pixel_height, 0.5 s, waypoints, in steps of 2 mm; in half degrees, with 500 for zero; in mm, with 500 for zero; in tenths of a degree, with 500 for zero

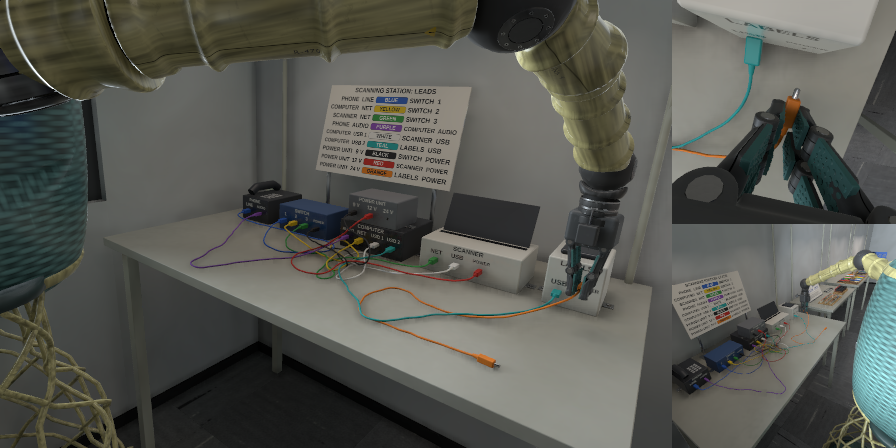R 483 320 763, -1 100 0, 73 1 -69, 10. Base. Camera 1188, 1 27 96, 100 -4 0

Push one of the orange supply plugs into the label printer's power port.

R583301413501489498490 B500500500
